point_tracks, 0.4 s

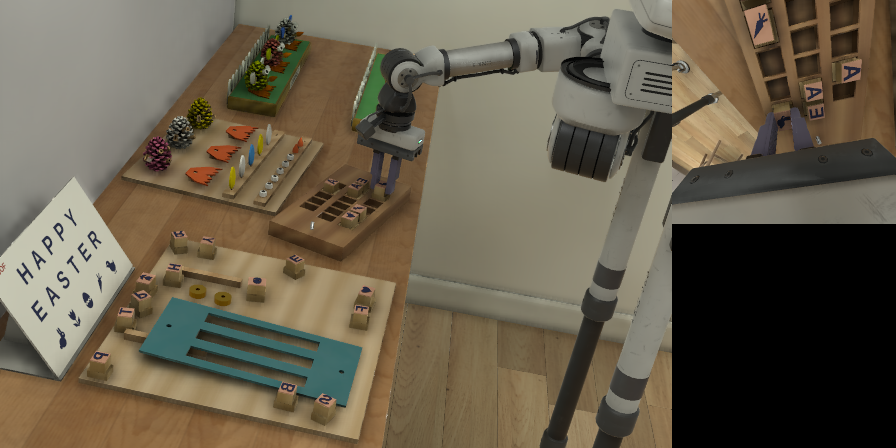R 87 -74 1843, -13 87 48, -88 -32 34, 20. Base. Camera 1661, 13 -87 -48
0: (392.1, 124.1, 1.785)
1: (391.6, 186.6, 1.836)
2: (372.4, 180.0, 1.850)
base: (0.000, 0.000, 0.000)

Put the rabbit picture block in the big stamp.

0: (391.7, 128.8, 1.789)
1: (394.6, 192.3, 1.838)
2: (368.2, 183.1, 1.856)
